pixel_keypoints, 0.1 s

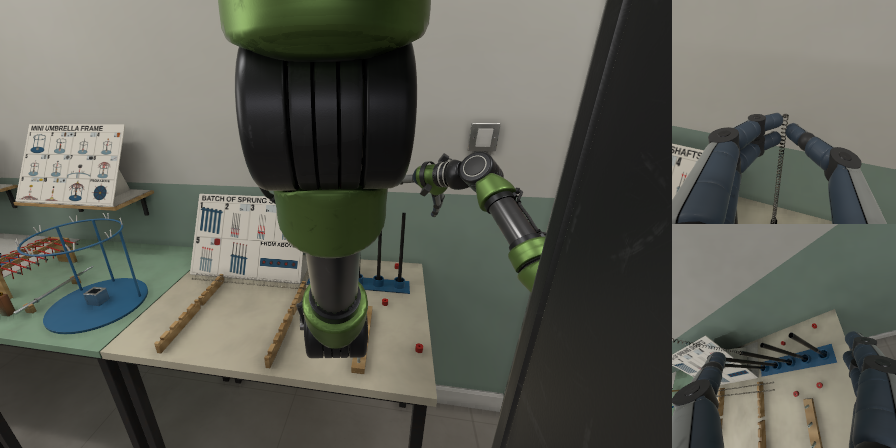R 218 -76 925, -16 31 94, 86 50 -2, 126, tips 0 -75 146, 12 74 147, -12 74 147. L 69 -195 957, 1 -40 92, 100 -2 -2, 3, tips 0 10 145, 12 -10 146, -12 -10 146. Base. Camera 1364, -2 -92 -40

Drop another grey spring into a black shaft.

R594430500t500500500i500500500m500500500 L524455534524436530520436530t500494497i500505498m500505498 B500500500
